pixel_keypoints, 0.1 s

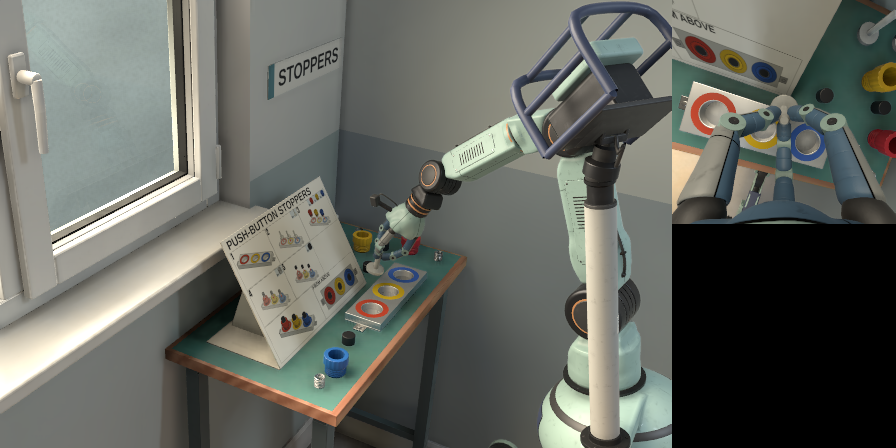R 109 69 1876, -50 69 53, 57 -19 80, 9, tips 0 -12 146, 11 7 147, -10 6 146. Base. Camera 997, 5 -89 -44

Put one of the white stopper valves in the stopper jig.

R568497476541555476545552473t500508496i490492493m510495495 B500500500
